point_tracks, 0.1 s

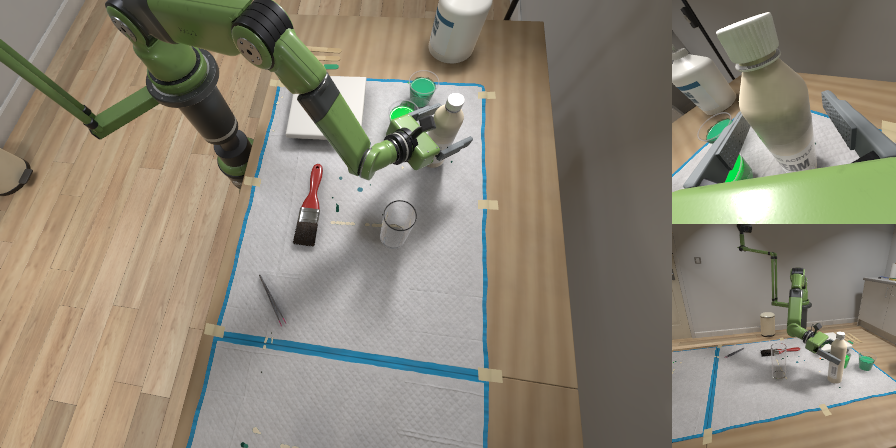R 254 -219 678, 84 -42 34, 52 79 -31, 96. Camera 1466, -8 -32 -94
0: (408.3, 142.0, 0.637)
1: (433.0, 106.8, 0.696)
2: (466.4, 142.9, 0.660)

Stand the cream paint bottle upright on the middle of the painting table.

0: (408.2, 142.1, 0.637)
1: (438.4, 112.9, 0.690)
2: (460.3, 136.5, 0.666)
